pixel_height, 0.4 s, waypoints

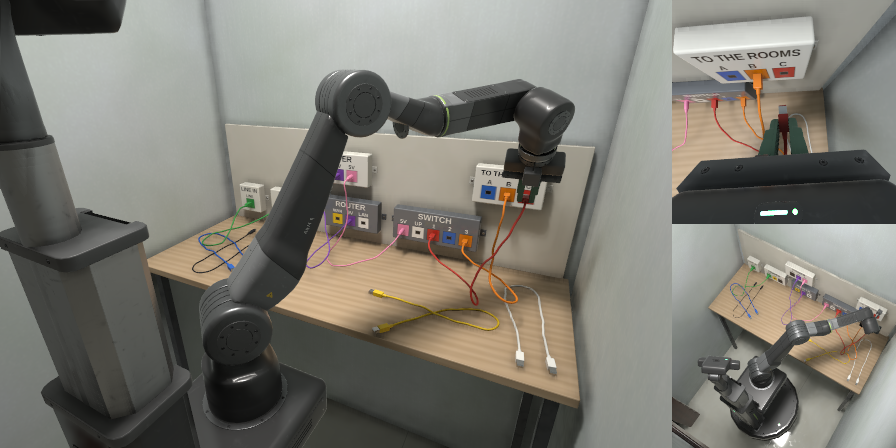R 432 292 822, 20 88 44, 90 1 -43, 13. Base. Camera 555, -1 39 92, 100 2 0

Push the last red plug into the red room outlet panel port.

R526199242500504499487
